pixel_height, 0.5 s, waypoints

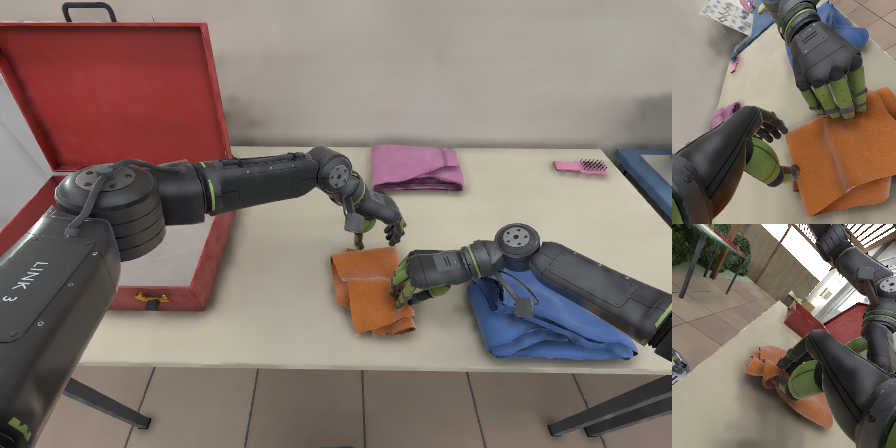R 127 564 309, -44 90 -3, -90 -44 -6, 3, tips 15 33 124, 22 51 126, 2 52 127, -13 47 122, -28 49 109. L 84 533 428, -3 100 -1, -97 -3 -24, 52, tips 15 -13 124, 21 -81 125, 4 -80 125, -13 -81 122, -27 -83 109. Base. Head 0 48. Camera 613, 0 74 67, 100 0 0

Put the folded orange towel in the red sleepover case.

R401299048500500500497t505543477i496473485m503484490r500500500l500500500 L396250047499517504499t500500500i500500500r500500500l500500500 B500500500
